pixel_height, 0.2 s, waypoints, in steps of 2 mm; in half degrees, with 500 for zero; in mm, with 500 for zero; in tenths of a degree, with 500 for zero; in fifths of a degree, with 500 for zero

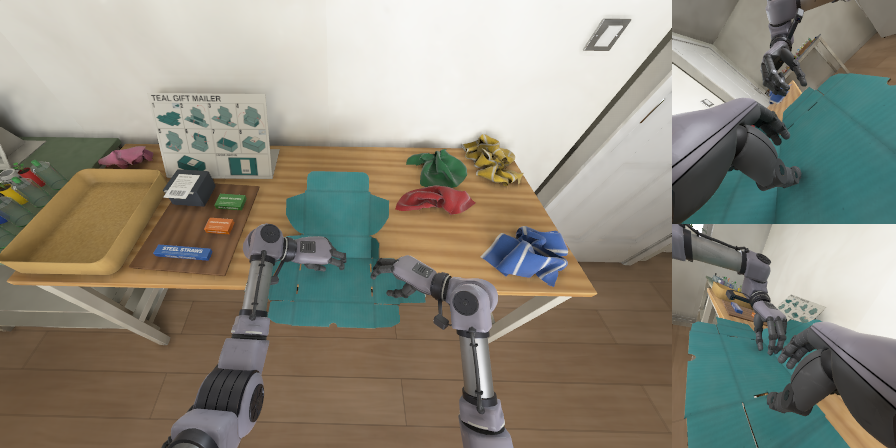R 126 642 303, -49 86 15, -62 -46 64, 45, tips 15 17 124, 23 77 125, 5 77 126, -11 40 66, -27 38 59. L -14 679 374, 41 90 17, -91 41 3, 43, tips 16 -19 124, 23 -77 125, 5 -76 125, -11 -40 66, -27 -38 60. Base. Head 0 52. Camera 1529, 0 79 62, 100 0 0

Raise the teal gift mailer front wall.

R372303444521505522501t500500500i500500499m500499499r500500501l500501501 L330268420500500499518t496518500i500500500m500500500r500499500l500500500 B500500500
